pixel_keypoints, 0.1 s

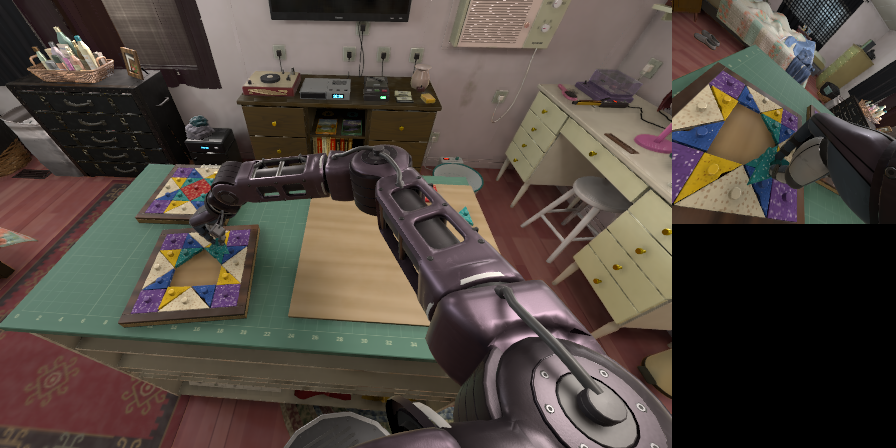R -279 39 611, 1 67 74, -97 -17 16, 2, tips 13 26 104, 14 46 106, 5 37 60, -8 34 54, -18 33 49. Base. Head -28 48. Camera 1415, 0 -67 -74

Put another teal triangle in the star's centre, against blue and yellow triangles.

R333485466362540474355540470t500501500i500498499m500500500r500500500l500500500 B500500500
